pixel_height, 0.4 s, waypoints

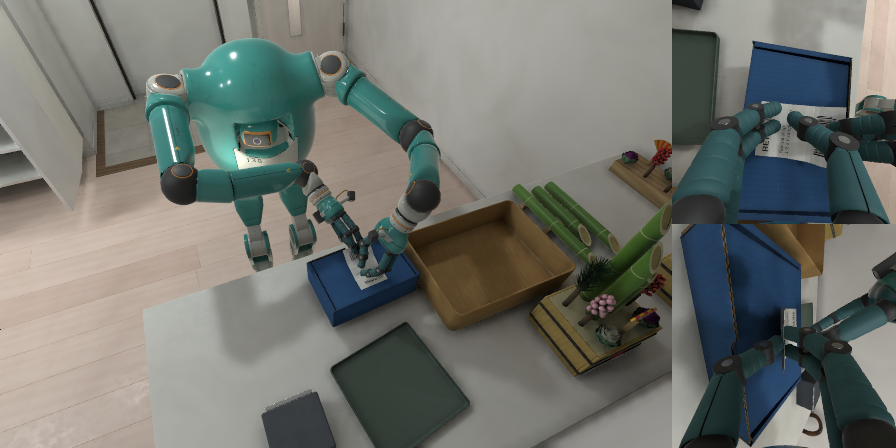R 57 783 591, 58 50 -65, 24 -86 -45, 0, tips 0 -7 144, 12 6 146, -12 5 146. L 79 773 521, -48 85 -21, -50 -7 87, 6, tips 0 12 146, 12 -11 146, -12 -11 147. Base. Camera 897, 1 76 65, 100 -1 0

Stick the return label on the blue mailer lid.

R355246114t500507497i500492497m500492496 L364269100500500500501t500500500i500500500m500500500 B500500500
